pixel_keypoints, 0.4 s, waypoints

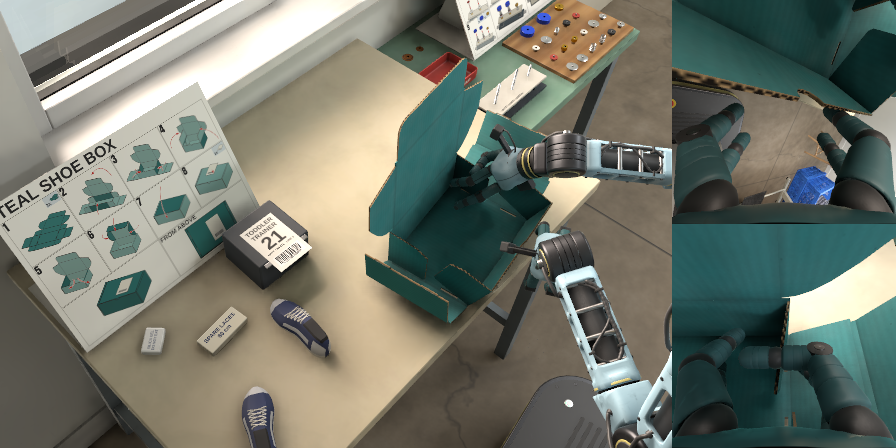R 275 -99 1382, -59 9 80, 58 -64 50, 8, tips 18 -49 131, 19 -25 93, -19 18 131, -19 -75 127. L 388 66 1278, 15 7 99, 23 -97 4, 82, tips 19 49 131, 19 -50 131, -19 -47 131, -19 47 131. Base. Camera 1866, 1 -61 -79

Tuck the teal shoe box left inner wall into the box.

R682414502629433500638418502t500500500i500507502m500500500r500500500 L700529503695501503687565503t500493500i500509500m500509500r500492500 B500500500
